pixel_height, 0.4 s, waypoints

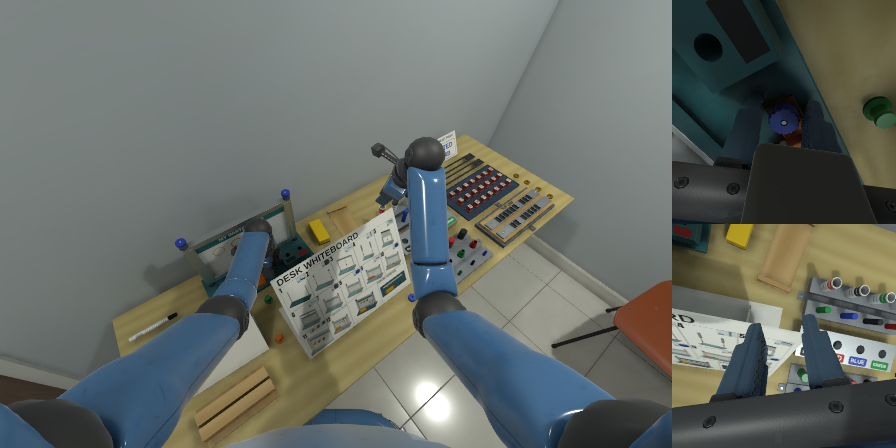R 135 569 553, -20 90 38, 52 -23 82, 33. L -225 879 496, 0 100 0, -6 0 -100, 37. Base. Head 0 52. Camera 918, 0 78 62, 100 0 0

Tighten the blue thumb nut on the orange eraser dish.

R384194349499500500500 L270267039500423500496 B500500500 E500500
